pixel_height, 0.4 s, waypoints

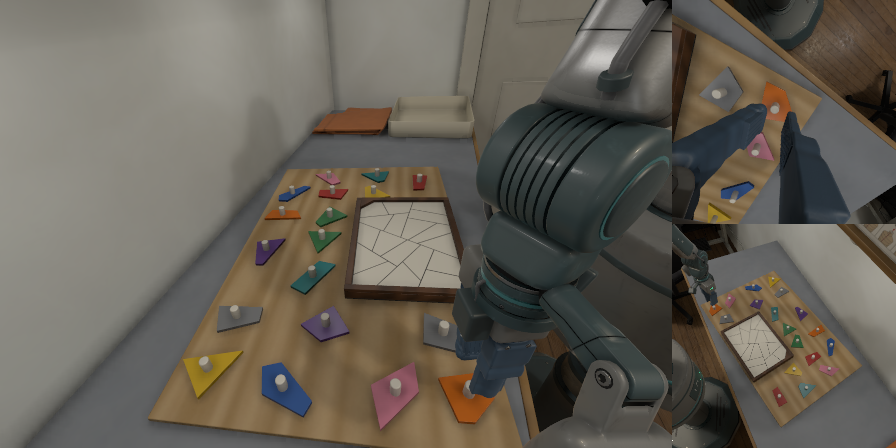R 134 348 172, 0 100 -1, 7 -1 -100, 23. Base. Camera 428, -5 59 81, 100 8 0

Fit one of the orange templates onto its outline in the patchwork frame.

R474394027501500501500 B500500500
